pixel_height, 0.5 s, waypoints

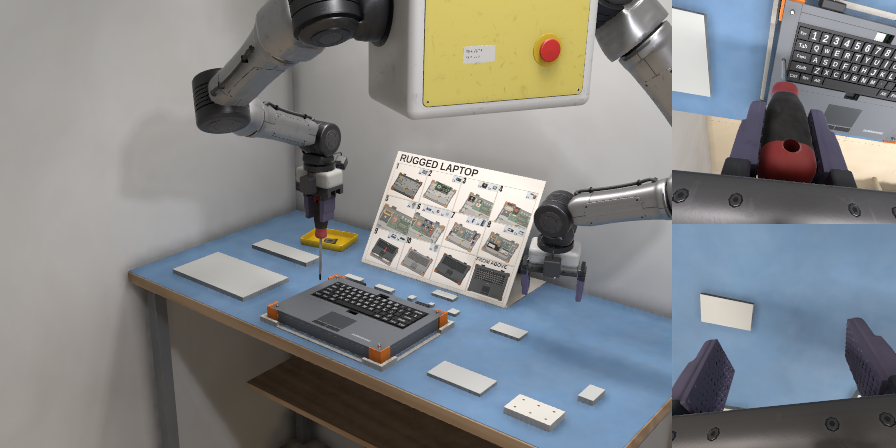R 430 710 1544, 6 98 17, 94 0 -34, 94. L -44 617 1757, -1 100 -1, 76 0 -65, 31. Base. Camera 829, 0 34 94, 100 1 0

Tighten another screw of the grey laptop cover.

R551287120500500500500 L333207212501364500491 B500500500
